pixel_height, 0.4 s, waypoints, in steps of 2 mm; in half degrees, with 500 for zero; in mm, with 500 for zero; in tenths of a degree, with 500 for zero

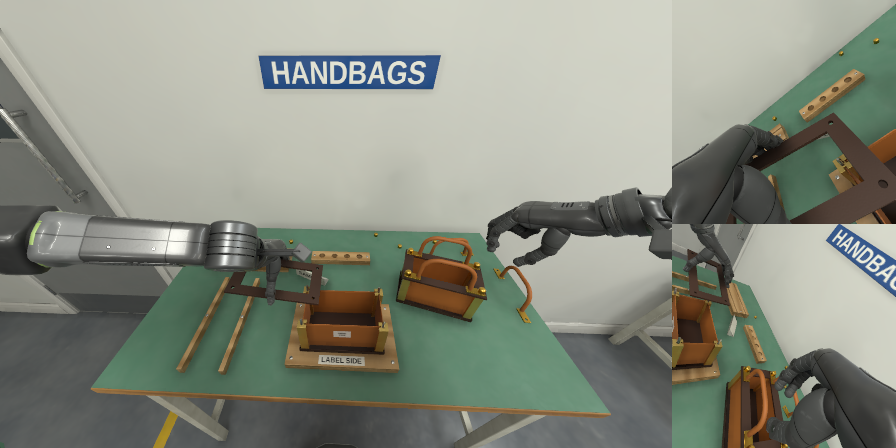R 329 307 309, -12 98 13, -66 -18 73, 31, tips 15 23 125, 24 70 126, 6 69 125, -10 40 66, -21 39 59. L -139 431 353, 0 100 0, -5 0 -100, 96, tips 15 21 118, 21 -108 123, 4 -106 125, -12 -106 121, -27 -100 105. Base. Camera 1409, 0 61 79, 100 0 0

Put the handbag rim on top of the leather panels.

R506251551t500500500i499500500m500500500l500500500 L318283494500500500500t499491502i499510503m500504500r501506502l500499500 B500500500
